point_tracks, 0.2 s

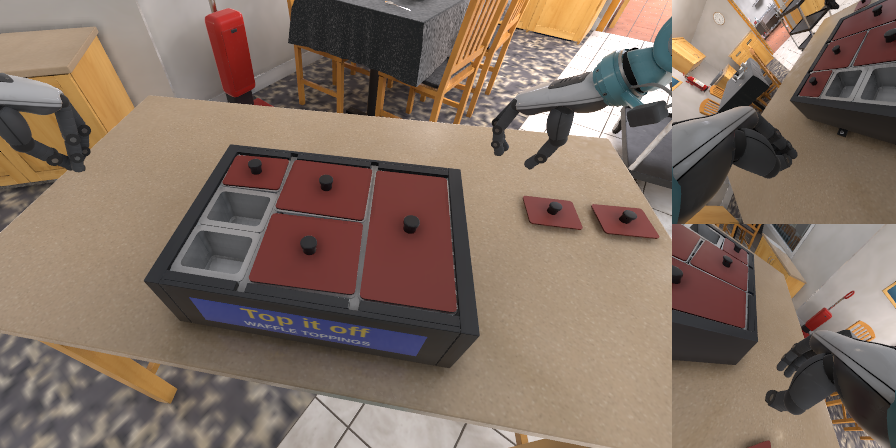R 288 -112 510, -1 64 77, -69 -56 46, 33, tips 15 23 124, 21 71 125, 4 71 125. L -350 -82 424, 0 64 77, -57 63 -53, 0, tips 10 -45 122, 22 -48 125, 4 -54 127. Base. Head 0 50. Camera 458, 0 -64 -77
0: (555.9, 78.3, 0.418)
1: (531.8, 160.4, 0.498)
2: (500.0, 145.2, 0.522)
3: (0.015, 0.023, 0.124)
4: (0.021, 0.071, 0.125)
5: (0.004, 0.071, 0.125)
10: (-1.7, 69.7, 0.332)
11: (63.6, 165.1, 0.419)
12: (78.8, 157.1, 0.429)
13: (0.010, -0.045, 0.122)
14: (0.022, -0.048, 0.125)
15: (0.004, -0.054, 0.127)
base: (0.000, 0.000, 0.000)
head: (0.002, 0.874)

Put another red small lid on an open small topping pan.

0: (592.6, 81.3, 0.423)
1: (563.9, 161.6, 0.503)
2: (530.2, 147.5, 0.527)
3: (0.016, 0.023, 0.124)
10: (-1.9, 69.6, 0.332)
11: (63.5, 165.0, 0.419)
12: (78.7, 157.1, 0.429)
13: (0.011, -0.044, 0.122)
14: (0.021, -0.047, 0.125)
15: (0.004, -0.051, 0.126)
head: (0.004, 0.873)
